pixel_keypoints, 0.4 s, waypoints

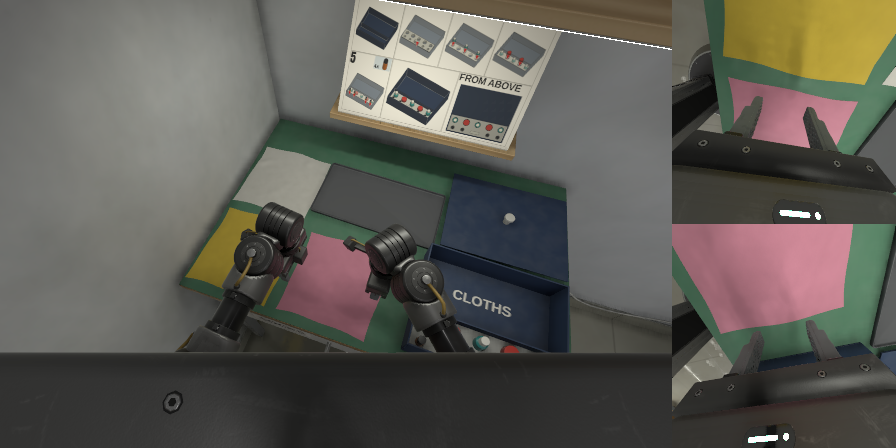R 104 144 771, 1 47 88, 34 -83 44, 60. L -113 106 799, -2 50 87, 38 -80 47, 58. Base. Head 0 60. Camera 818, 0 -50 -87

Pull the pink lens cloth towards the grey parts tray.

R539571547530618540539574539 L462529550472538545460581543 B500500500 E501500
